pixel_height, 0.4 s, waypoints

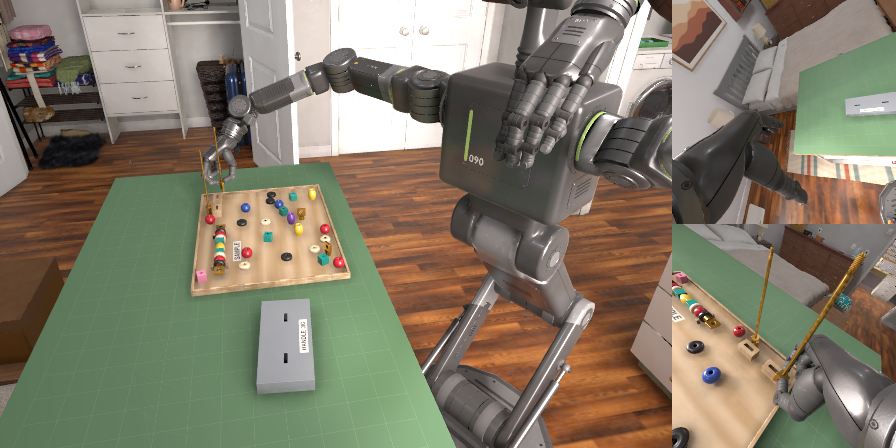R -324 594 1225, 12 95 -29, -87 -4 -49, 3, tips 17 33 106, 18 57 108, 6 45 63, -10 41 57, -22 41 52. L 233 204 542, 0 100 0, 77 0 64, 96, tips 15 12 123, 21 -106 124, 4 -106 125, -13 -107 122, -28 -104 102. Base. Camera 643, 0 51 86, 100 0 0

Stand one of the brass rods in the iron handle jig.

R226176081500502500498t501508496i501491495m500500499r500500500l500501499 L533139439500500500500 B500500500
